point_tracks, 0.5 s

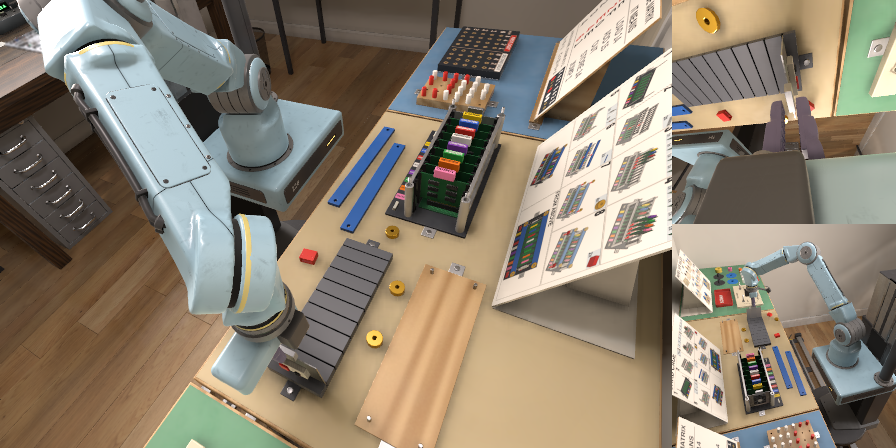R -65 149 478, 14 60 79, -46 75 -48, 13. Base. Camera 567, -11 -64 -76
0: (254.7, 298.7, 0.384)
1: (290.8, 328.8, 0.486)
2: (277.3, 352.0, 0.471)
base: (0.000, 0.000, 0.000)

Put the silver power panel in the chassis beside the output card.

0: (258.6, 307.8, 0.396)
1: (292.9, 335.3, 0.499)
2: (279.8, 358.1, 0.483)
